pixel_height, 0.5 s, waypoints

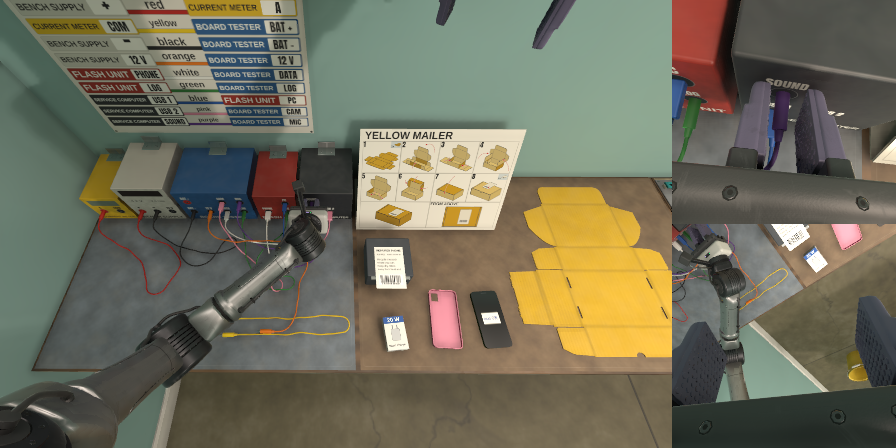R 172 180 355, 0 100 0, 90 0 -43, 94. L -69 710 444, 1 53 85, 100 0 -1, 22. Base. Camera 823, 0 88 48, 100 0 0

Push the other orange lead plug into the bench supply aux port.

R494016643 L306208195500498500500 B500500500
